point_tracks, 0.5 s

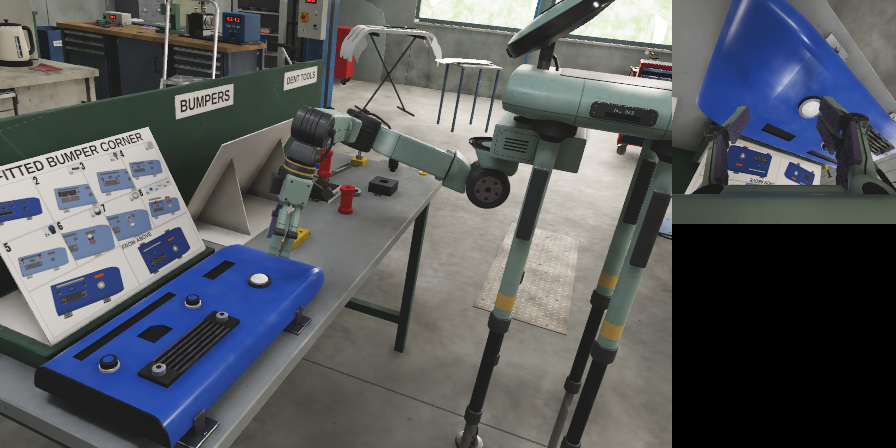R -124 35 1091, -32 91 26, 26 35 -90, 86. Base. Camera 626, 9 -91 -41
0: (292.2, 185.7, 1.061)
1: (270.7, 230.7, 1.139)
2: (278.6, 250.1, 1.044)
base: (0.000, 0.000, 0.000)

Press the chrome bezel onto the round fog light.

0: (321.7, 154.5, 1.162)
1: (308.5, 201.0, 1.242)
2: (292.7, 206.3, 1.142)
